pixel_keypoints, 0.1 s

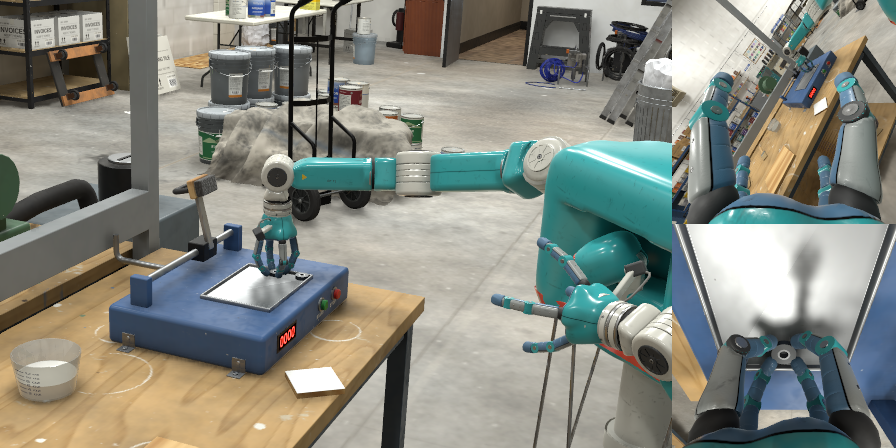R -129 97 2055, -5 95 31, -39 -30 87, 26, tips 0 -19 123, 19 0 124, 0 20 124, -21 0 124. L 275 99 1315, -58 -20 79, 81 -3 59, 126, tips 0 73 123, 73 0 123, 0 -73 123, -73 0 123. Camera 813, 5 -95 -30

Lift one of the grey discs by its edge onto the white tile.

R441489500442572504437565497t500500499i498500499m500496498r504500498 L769643500
